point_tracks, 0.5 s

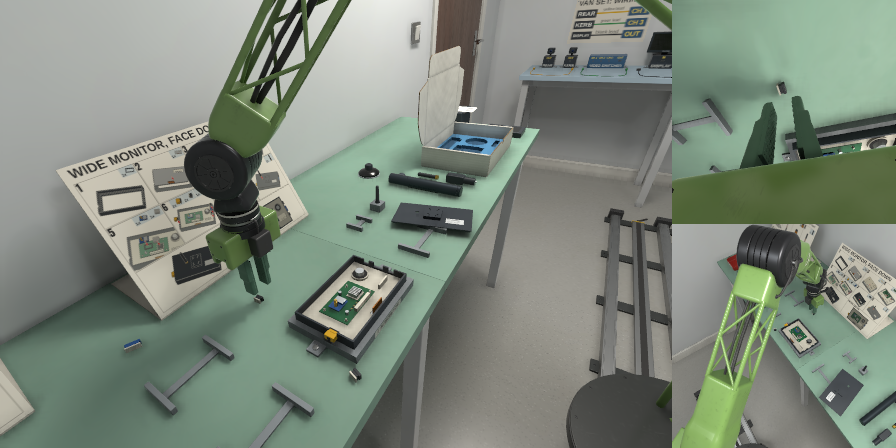R -138 115 616, 8 85 52, 57 -47 67, 21. Base. Camera 1246, -8 -85 -52
0: (243.7, 231.1, 0.553)
1: (249.9, 293.8, 0.602)
2: (266.6, 280.2, 0.630)
base: (0.000, 0.000, 0.000)

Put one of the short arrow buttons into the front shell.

0: (243.7, 234.8, 0.557)
1: (249.8, 296.7, 0.606)
2: (266.1, 283.1, 0.633)
